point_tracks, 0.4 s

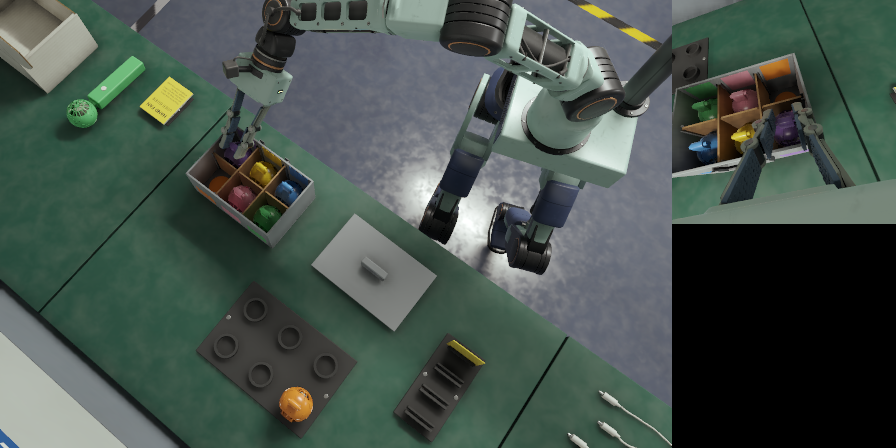R -209 -166 1091, -43 75 51, -79 -59 20, 27. Base. Camera 1083, 0 -31 -95
0: (254.3, 91.9, 1.030)
1: (242.3, 149.0, 1.086)
2: (225.3, 136.4, 1.095)
base: (0.000, 0.000, 0.000)

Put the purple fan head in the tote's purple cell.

0: (254.8, 94.1, 1.038)
1: (242.0, 150.1, 1.095)
2: (226.8, 138.8, 1.103)
